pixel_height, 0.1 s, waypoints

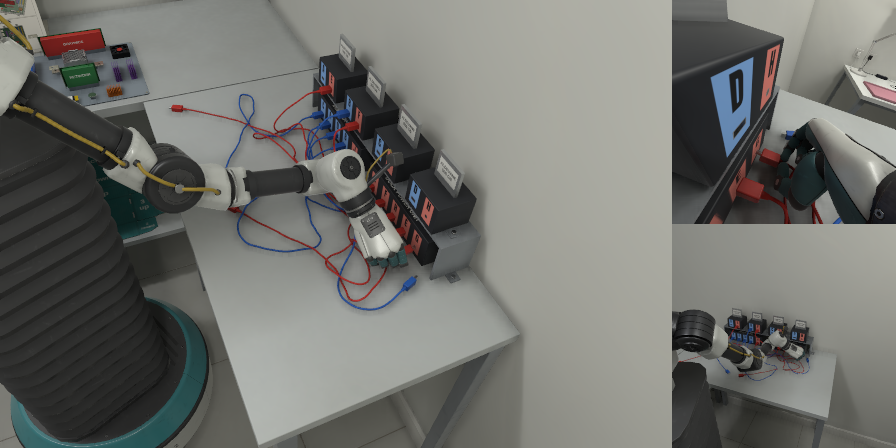R 170 814 635, 38 92 10, 38 -6 -93, 0, tips 17 35 107, 19 51 108, 6 45 63, -10 43 56, -22 42 51. Base. Camera 825, 4 75 66, 100 -6 0

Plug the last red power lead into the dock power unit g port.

R397257014501500500501t502511495i502489493m500499501r499501499l500500500 B500500500
